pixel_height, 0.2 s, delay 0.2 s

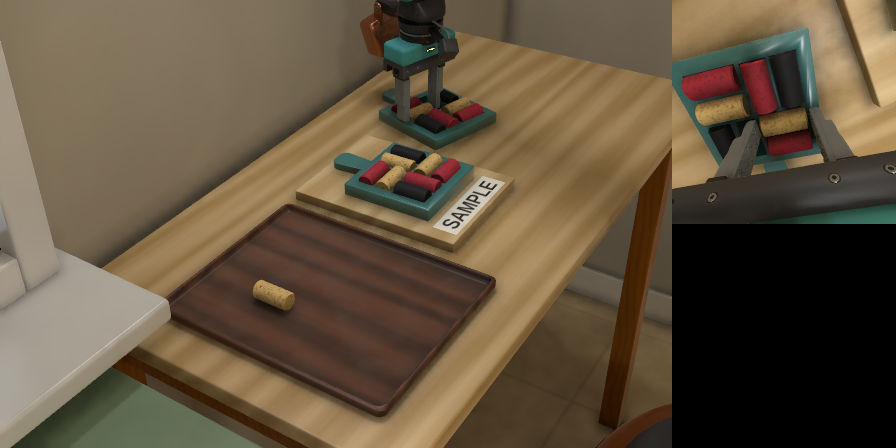R 107 696 1329, 0 100 0, -78 0 -62, 55. Camera 729, -2 57 82, 100 4 0

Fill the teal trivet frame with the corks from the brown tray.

R416094058500503500507
